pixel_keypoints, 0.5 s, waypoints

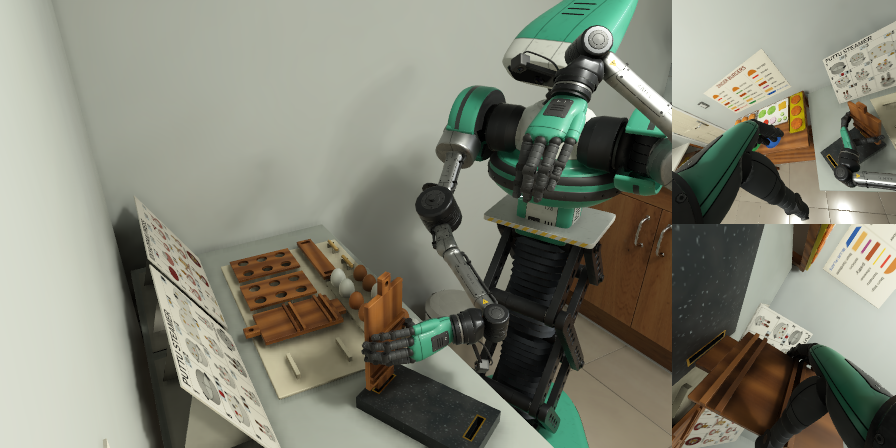R 100 233 1035, -80 -9 59, -57 41 -72, 96, tips 18 -21 118, 21 113 120, 4 113 122, -12 113 119, -28 104 102. L 330 -72 828, 4 89 45, 66 -36 66, 96, tips 15 12 123, 21 -106 124, 4 -106 125, -13 -107 122, -28 -104 102. Base. Camera 829, -4 -89 -44

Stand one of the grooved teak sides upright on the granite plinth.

R601696505561652505533700505t494520505i500482505m500490501r501491503l500500500 L708325501711418500683449500 B500500500
